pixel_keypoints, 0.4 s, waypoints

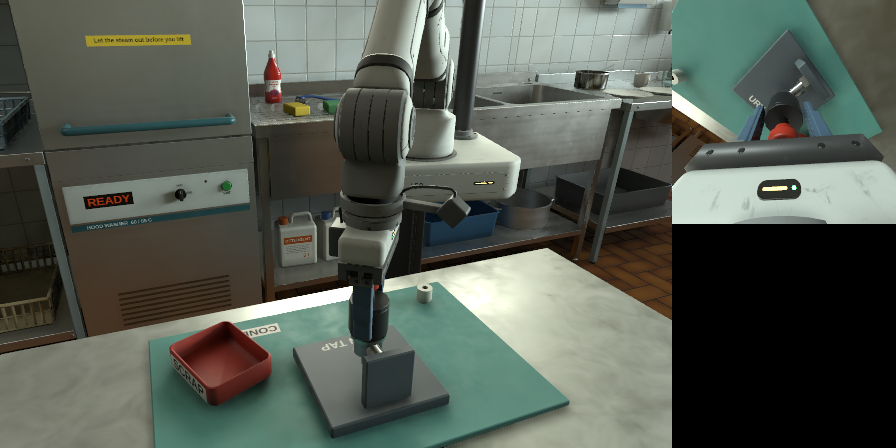R 39 106 584, 0 91 41, -27 39 -88, 55. Base. Camera 439, 1 -91 -40

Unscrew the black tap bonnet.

R535493499535620471528644530
